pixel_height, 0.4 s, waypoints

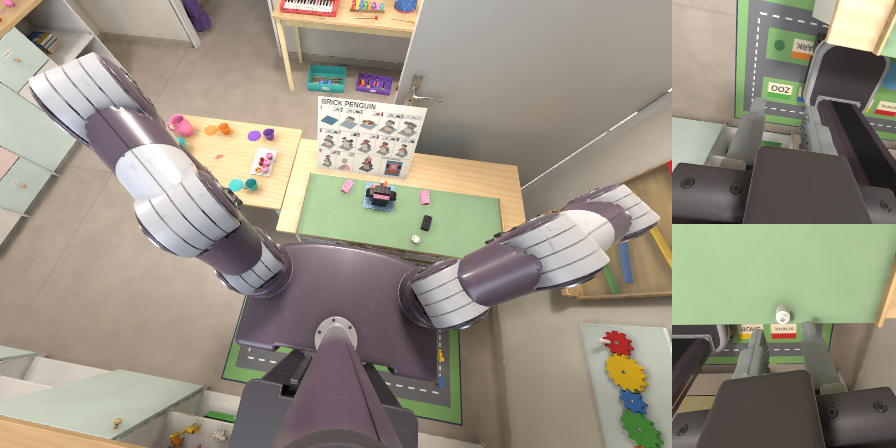R 566 826 202, -1 100 0, 100 1 1, 33. L -335 689 294, 0 100 0, 99 0 -17, 36. Base. Camera 898, 0 93 36, 100 0 0

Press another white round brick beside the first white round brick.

R483254055500500500500 L235216209501501501500 B500500500
